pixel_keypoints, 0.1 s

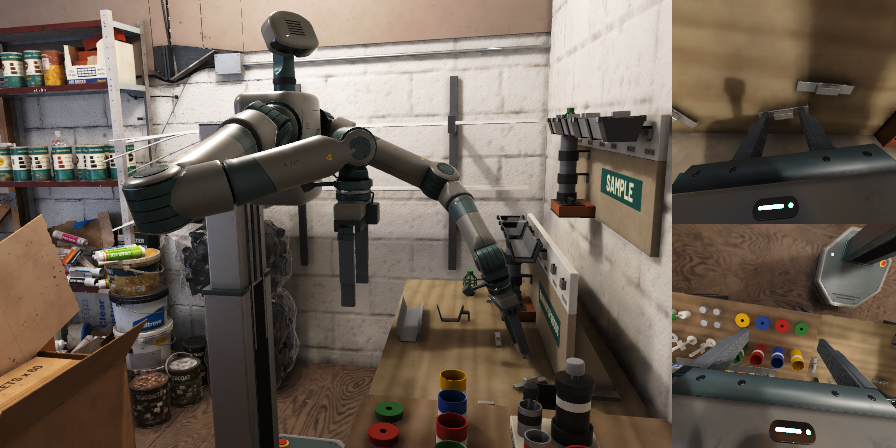R 37 118 994, 3 98 18, 22 -19 96, 128. L 512 332 1490, 37 91 17, 0 -19 98, 54. Base. Camera 640, -3 -98 -18

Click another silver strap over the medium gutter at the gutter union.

R517499500511612500525576500 L668619500678671491684681509 B500500500
